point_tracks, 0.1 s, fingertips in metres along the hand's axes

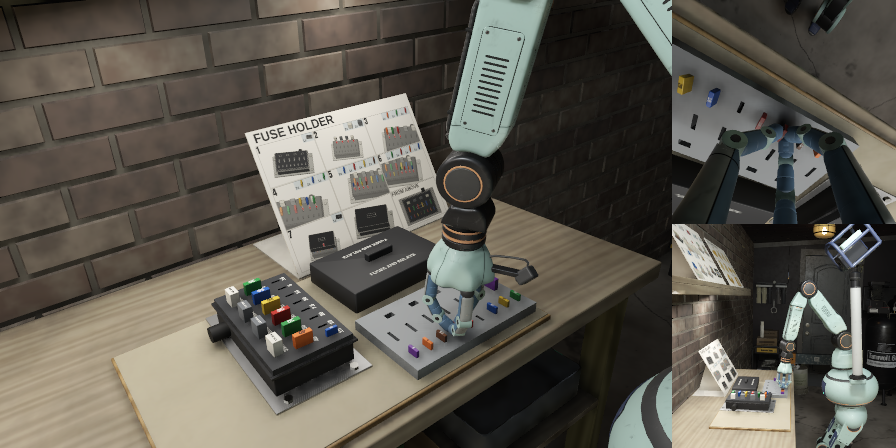R 180 152 813, 3 87 50, -82 30 -48, 0, tips 0 -9 146, 5 6 144, -5 6 144. Base. Camera 555, -6 -89 -44
0: (460.4, 256.9, 0.754)
1: (458.2, 320.2, 0.818)
2: (448.7, 325.4, 0.808)
3 thumb: (0.000, -0.009, 0.146)
4 index: (0.005, 0.006, 0.144)
5 middle: (-0.005, 0.006, 0.144)
base: (0.000, 0.000, 0.000)

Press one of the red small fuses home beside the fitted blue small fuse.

0: (460.5, 255.1, 0.752)
1: (465.8, 314.4, 0.825)
2: (440.9, 328.1, 0.799)
3 thumb: (0.000, 0.018, 0.126)
4 index: (-0.023, -0.013, 0.116)
5 middle: (0.025, -0.015, 0.116)
